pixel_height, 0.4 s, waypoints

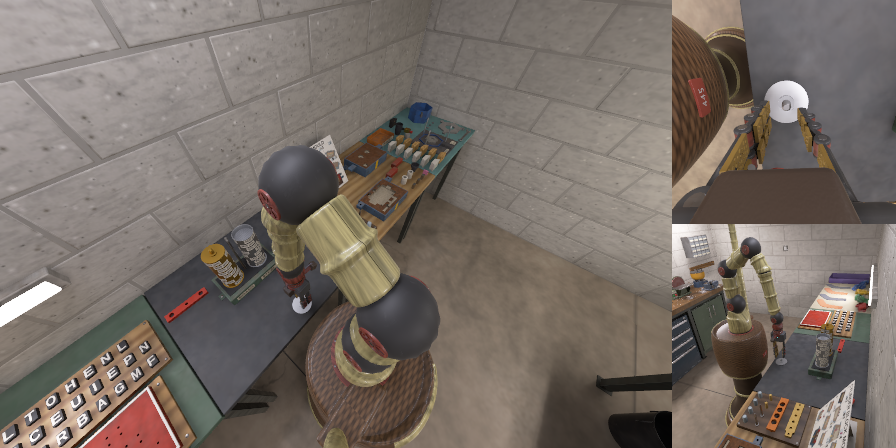R -136 888 321, 0 100 -1, -76 1 64, 40. Base. Camera 961, 0 79 62, 100 0 0

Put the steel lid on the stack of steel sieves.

R300298067500500500500 B500500500
